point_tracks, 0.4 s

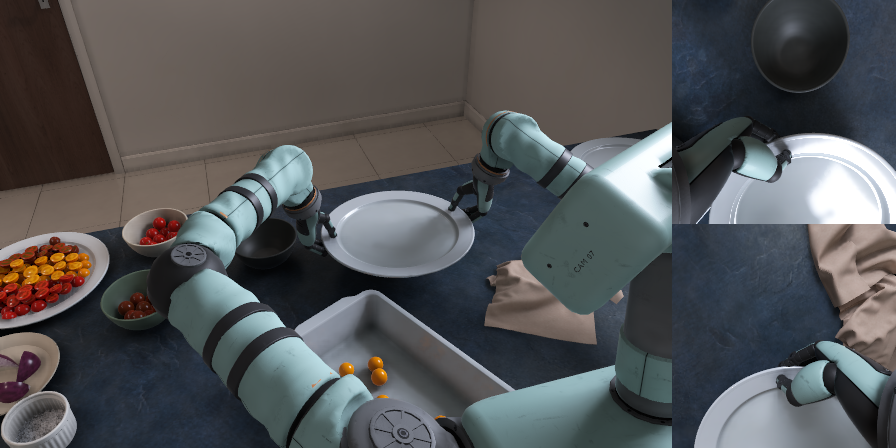R 216 -34 1095, -72 22 66, 50 82 28, 0, tips 15 47 97, 21 57 107, 3 61 109. L 2 15 1045, 71 8 70, 35 -90 -26, 0, tips 16 -48 96, 18 -59 107, 3 -63 111. Camera 712, -6 -81 -58
0: (505.1, 189.0, 1.015)
1: (445.4, 200.7, 1.092)
2: (450.1, 209.4, 1.097)
3: (0.015, 0.047, 0.097)
4: (0.021, 0.057, 0.107)
5: (0.003, 0.061, 0.109)
10: (285.2, 226.1, 0.962)
11: (338.0, 226.0, 1.043)
12: (334.0, 236.0, 1.048)
13: (0.016, -0.048, 0.096)
14: (0.018, -0.059, 0.107)
15: (0.003, -0.063, 0.111)

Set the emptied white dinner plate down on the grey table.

0: (500.4, 208.5, 1.044)
1: (442.6, 218.2, 1.121)
2: (447.2, 226.6, 1.126)
3: (0.019, 0.063, 0.085)
4: (0.019, 0.045, 0.104)
5: (0.003, 0.051, 0.107)
10: (287.8, 245.8, 0.991)
11: (338.3, 244.4, 1.074)
12: (334.5, 253.8, 1.079)
13: (0.020, -0.064, 0.083)
14: (0.017, -0.045, 0.104)
15: (0.004, -0.053, 0.108)
